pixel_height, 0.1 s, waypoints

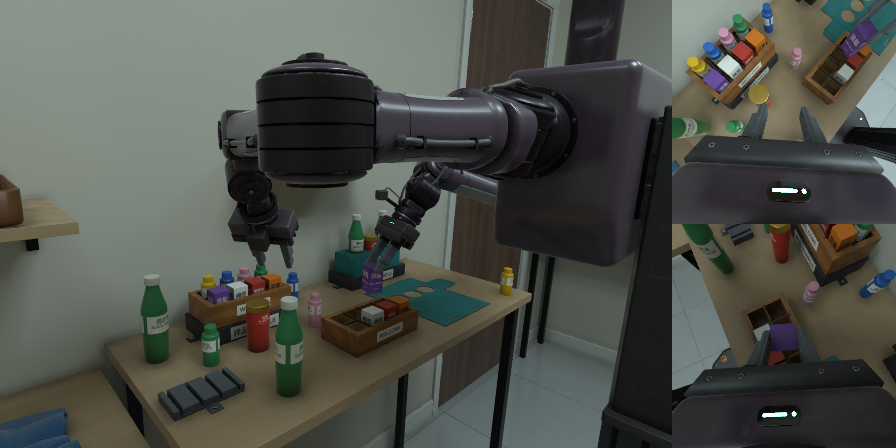R 98 293 931, -54 81 -21, -37 0 93, 36. L -112 234 765, 12 82 56, 98 0 -20, 46. Base. Camera 458, 1 20 98, 100 -3 0

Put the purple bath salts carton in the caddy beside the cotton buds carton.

R364272164500473500498 L274258225500500500500 B500500500
